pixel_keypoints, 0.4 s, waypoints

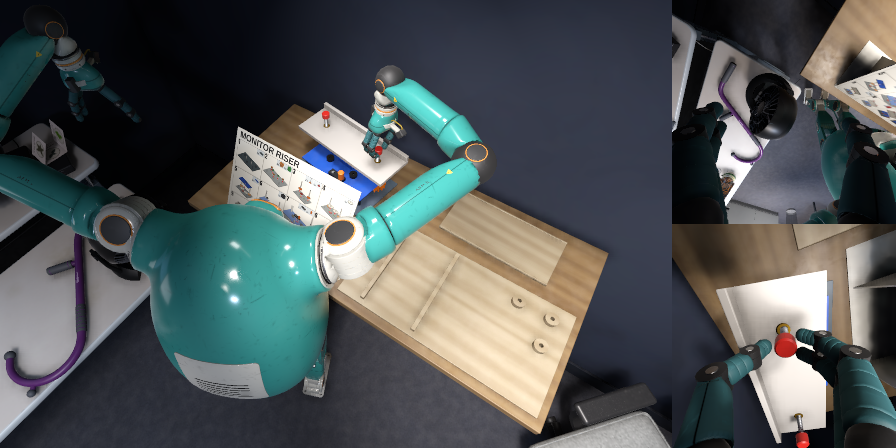R 128 -224 1140, -2 54 84, -78 52 -35, 26, tips 0 -22 145, 12 21 146, -12 21 146. L -580 -276 977, 3 54 84, 99 10 -10, 126, tips 0 75 145, 12 -74 147, -12 -74 147. Base. Camera 1876, -3 -54 -84

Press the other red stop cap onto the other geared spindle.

R547331480550371485533387478t500488500i500512500m500512500 L245275500 B500500500
